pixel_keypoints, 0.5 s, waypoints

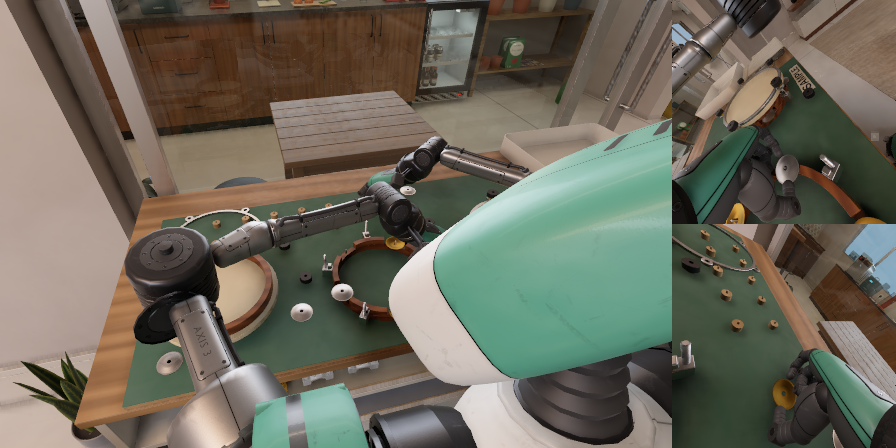R 110 -31 918, 1 78 63, -78 -39 49, 25, tips 16 19 107, 16 75 108, 6 44 74, -10 41 66, -21 39 59. L 190 102 720, 1 77 64, -94 23 -26, 23, tips 17 -21 107, 17 -72 108, 6 -45 65, -10 -43 58, -22 -41 53. Base. Camera 569, -1 -77 -64

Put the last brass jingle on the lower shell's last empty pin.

R545421501548485503535478499t500503499i500495499m500500498r500500500l500500500 L594487459573565460596554466t499506501i499493500m500501507r500502505l501502505 B500500500
